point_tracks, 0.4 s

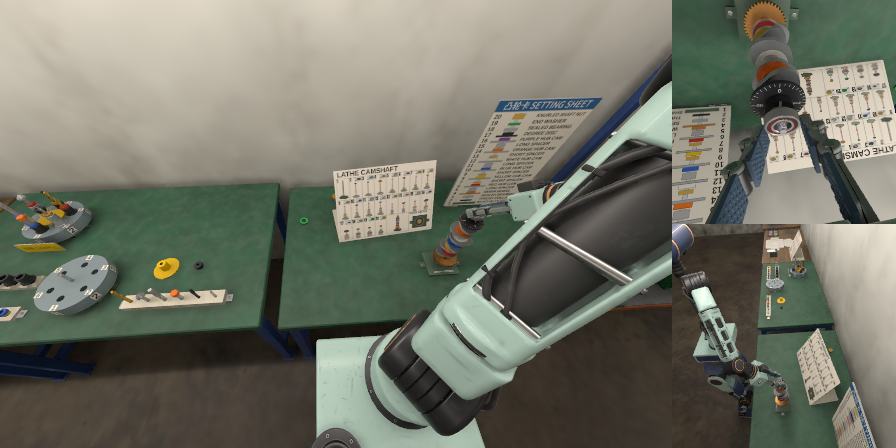R 415 -39 642, -21 6 98, -94 28 -21, 40. Base. Camera 805, 0 -63 -78
0: (522.9, 203.2, 0.524)
1: (488.2, 206.6, 0.648)
2: (471.6, 212.2, 0.635)
base: (0.000, 0.000, 0.000)

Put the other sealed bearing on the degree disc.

0: (519.4, 206.5, 0.533)
1: (480.5, 211.1, 0.653)
2: (474.8, 213.0, 0.648)
